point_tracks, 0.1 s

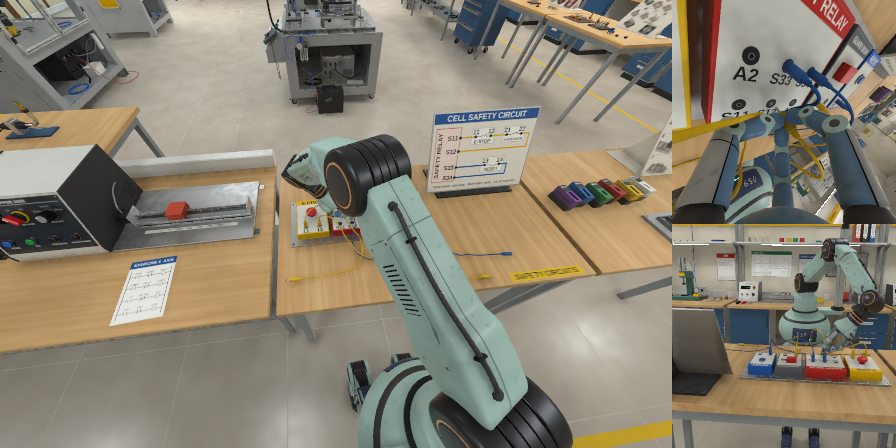R 50 -33 796, 63 46 63, 78 -37 -51, 6, tips 0 -8 143, 12 4 144, -11 3 144. Base. Camera 716, 0 -58 -81
0: (327.0, 195.7, 0.721)
1: (346.2, 215.2, 0.803)
2: (352.0, 212.4, 0.790)
3: (0.000, -0.008, 0.143)
4: (0.012, 0.004, 0.144)
5: (-0.011, 0.003, 0.144)
base: (0.000, 0.000, 0.000)

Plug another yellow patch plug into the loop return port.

0: (326.9, 196.3, 0.725)
1: (346.1, 215.7, 0.806)
2: (350.7, 213.6, 0.796)
3: (0.000, -0.006, 0.142)
4: (0.001, 0.001, 0.139)
5: (-0.001, 0.000, 0.139)
